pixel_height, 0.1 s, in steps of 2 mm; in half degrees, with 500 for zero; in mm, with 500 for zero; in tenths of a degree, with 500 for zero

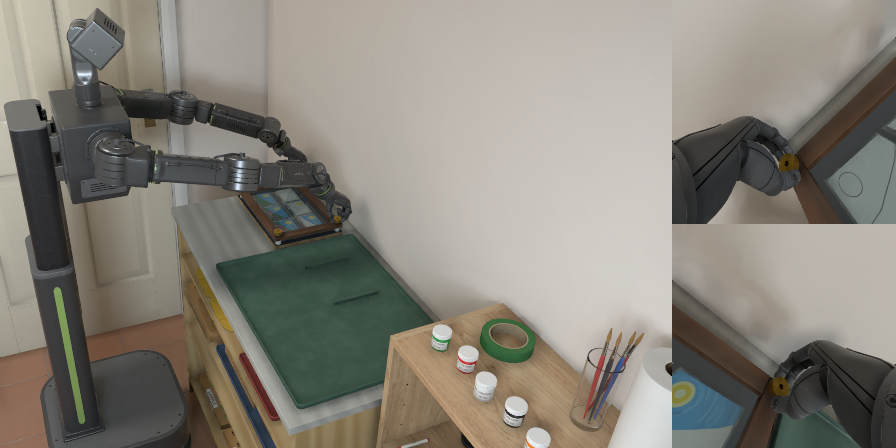R 66 1103 1836, -1 100 0, 92 0 39, 17, tips 10 25 104, 20 54 105, 5 54 104, -8 34 53, -18 33 48. L -74 1102 2112, 0 100 0, -92 0 -39, 18, tips 14 -24 104, 20 -55 105, 5 -55 104, -9 -34 54, -18 -33 49. Base. Camera 2000, 3 52 85, 100 -6 0

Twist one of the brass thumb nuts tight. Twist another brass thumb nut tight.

R336217449500512499485t506529487i497483493m499486493r500500498l501500498 L296174449500512499484t501476490i499511496m500511495r500500498l501500498 B500500500
